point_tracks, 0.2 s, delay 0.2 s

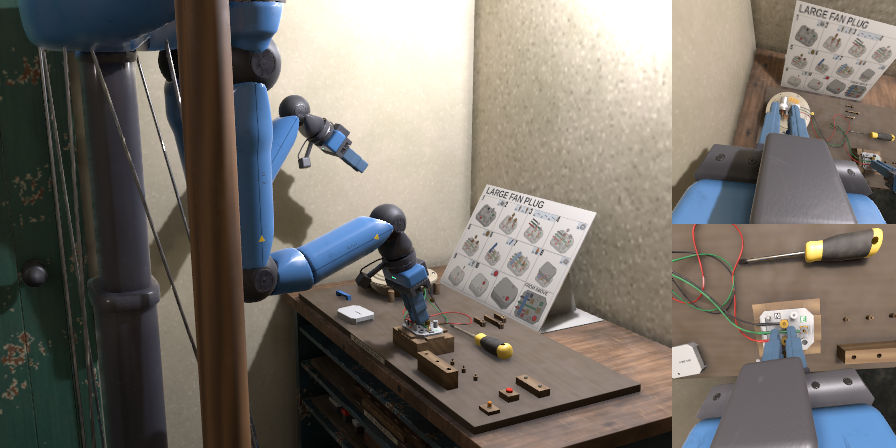R 173 192 1589, 32 87 37, 49 18 -85, 11. L 59 -147 1906, 71 55 45, 41 20 -89, 15. Base. Camera 638, -2 -97 -23
0: (401.4, 265.8, 1.544)
1: (413.7, 312.6, 1.602)
2: (422.2, 316.7, 1.575)
10: (324.4, 135.8, 1.852)
11: (361.5, 165.3, 1.891)
12: (355.4, 163.5, 1.922)
base: (0.000, 0.000, 0.000)

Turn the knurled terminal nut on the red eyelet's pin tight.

0: (408.2, 267.7, 1.532)
1: (407.4, 312.7, 1.603)
2: (427.0, 316.4, 1.579)
10: (324.4, 135.7, 1.852)
11: (361.6, 165.2, 1.891)
12: (355.4, 163.4, 1.922)
